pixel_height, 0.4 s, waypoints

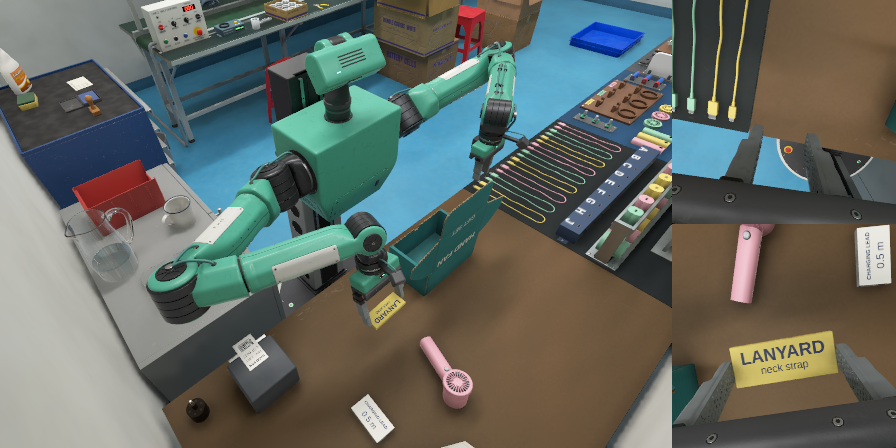R 71 786 493, 20 96 -22, -74 0 -67, 98. L 414 791 968, 1 100 0, -74 0 -68, 40. Base. Camera 931, -4 72 69, 100 5 0

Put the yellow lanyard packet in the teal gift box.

R375278144501500501495 L480171140500500500500 B500500500
